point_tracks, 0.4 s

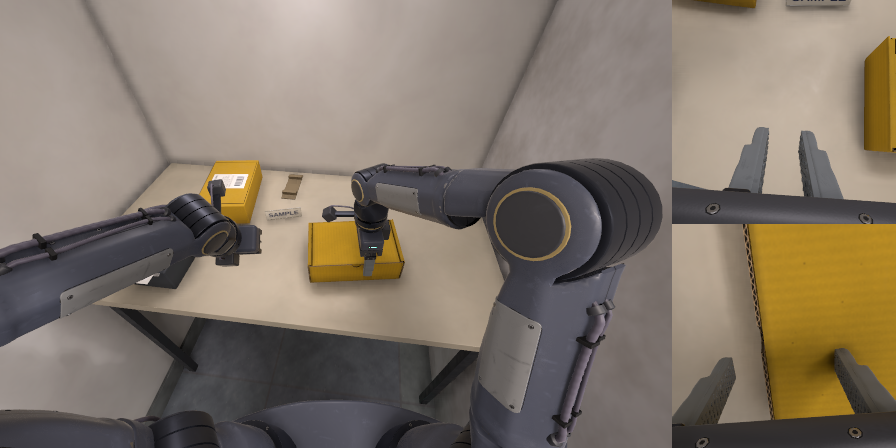R 72 79 677, 0 68 73, -5 -73 68, 80. L -200 54 598, -3 23 97, 100 -4 4, 24. Base. Head 0 46. Camera 629, 0 -69 -72
0: (368.6, 221.7, 0.590)
1: (366.9, 272.4, 0.643)
2: (362.0, 239.5, 0.712)
10: (222.7, 237.7, 0.482)
11: (253.3, 247.3, 0.599)
12: (232.8, 248.2, 0.597)
base: (0.000, 0.000, 0.000)
head: (0.000, 0.804)

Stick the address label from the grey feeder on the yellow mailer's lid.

0: (369.7, 209.1, 0.566)
1: (368.1, 263.3, 0.618)
2: (362.8, 230.4, 0.687)
10: (222.8, 237.6, 0.482)
11: (253.4, 247.2, 0.599)
12: (232.9, 248.1, 0.598)
